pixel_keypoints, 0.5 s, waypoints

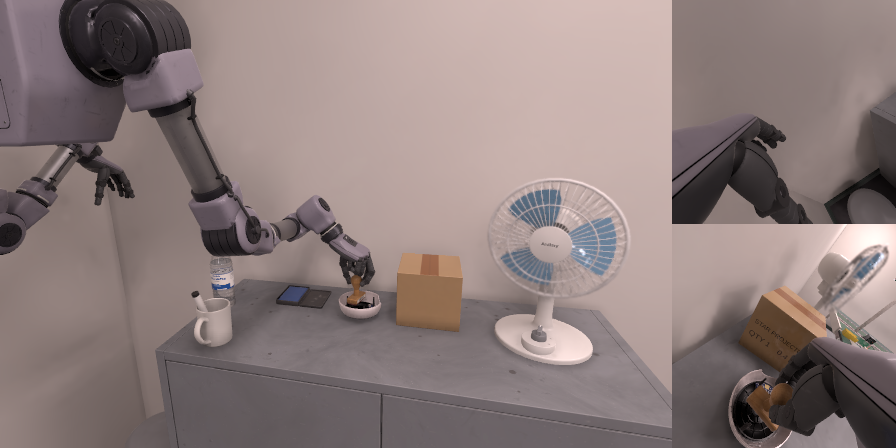R 58 154 1045, 4 96 27, 97 3 -25, 22, tips 15 26 124, 22 63 126, 5 63 125, -12 43 56, -28 40 51. L -672 -80 1149, 2 97 25, -26 25 -93, 96, tips 15 12 123, 26 -105 124, 5 -106 125, -16 -106 122, -40 -102 103. Base. Camera 516, -2 -97 -25

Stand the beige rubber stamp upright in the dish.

R518535507515595505524596509t502519495i499488496m500493497r500499501l500499500 L272400500t500500500 B500500500
